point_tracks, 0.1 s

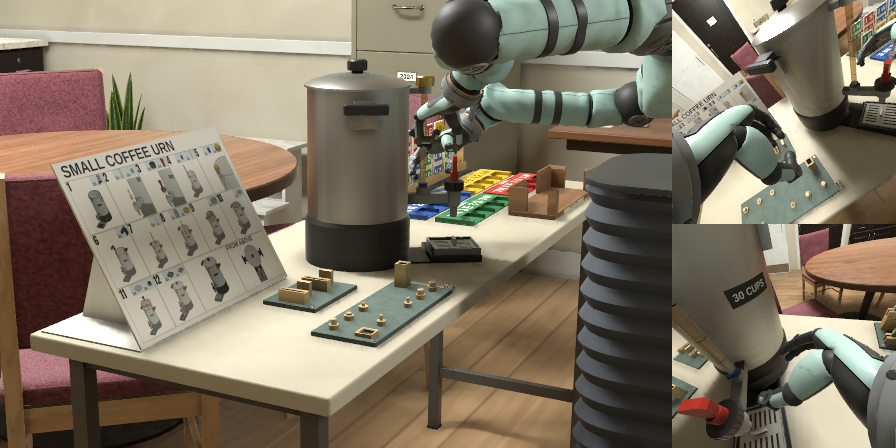R 188 -104 2073, -22 78 -59, -88 10 46, 58, tips 13 4 104, 20 74 106, 6 74 105. L 170 -120 1742, 12 88 45, 88 11 -46, 13, tips 14 -22 91, 14 -57 92, 5 -37 62. Base. Camera 548, 0 -97 -24
0: (440.2, 125.9, 2.143)
1: (448.7, 167.7, 2.055)
2: (412.2, 172.5, 2.091)
3: (0.013, 0.004, 0.104)
4: (0.020, 0.074, 0.106)
5: (0.006, 0.074, 0.105)
10: (431.6, 82.3, 1.687)
11: (446.6, 151.6, 1.734)
12: (428.4, 150.0, 1.749)
13: (0.014, -0.022, 0.091)
14: (0.014, -0.057, 0.092)
15: (0.005, -0.037, 0.062)
base: (0.000, 0.000, 0.000)

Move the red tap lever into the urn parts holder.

0: (437.2, 126.7, 2.149)
1: (446.8, 167.6, 2.059)
2: (410.1, 172.9, 2.094)
10: (431.7, 82.4, 1.687)
11: (446.8, 151.6, 1.734)
12: (428.3, 150.0, 1.749)
